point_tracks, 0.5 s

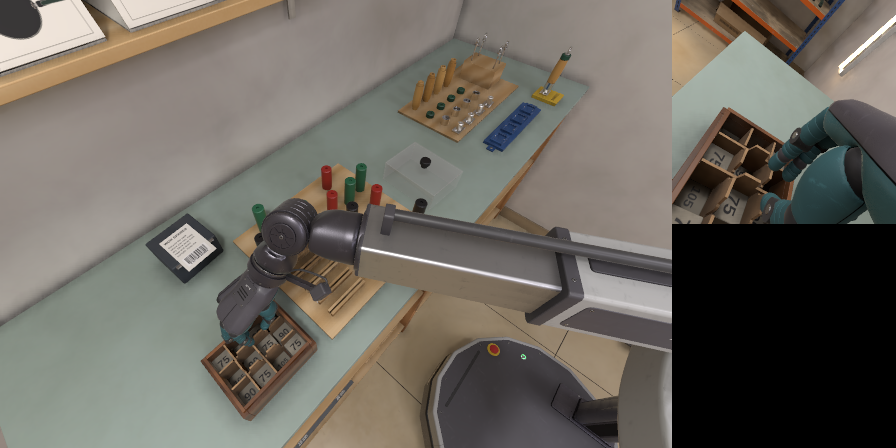R -142 189 550, -1 60 80, -77 50 -39, 20, tips 15 31 122, 24 65 123, 6 65 123, -9 31 78, -18 33 70. Base. Camera 1538, 0 -59 -81
0: (239.0, 302.7, 0.455)
1: (264.4, 322.6, 0.558)
2: (244.9, 336.9, 0.543)
3: (0.015, 0.031, 0.122)
4: (0.024, 0.065, 0.123)
5: (0.006, 0.065, 0.123)
6: (-0.009, 0.031, 0.078)
7: (-0.018, 0.033, 0.070)
base: (0.000, 0.000, 0.000)

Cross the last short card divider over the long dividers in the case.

0: (252.3, 260.5, 0.474)
1: (276.4, 289.5, 0.575)
2: (254.5, 295.6, 0.567)
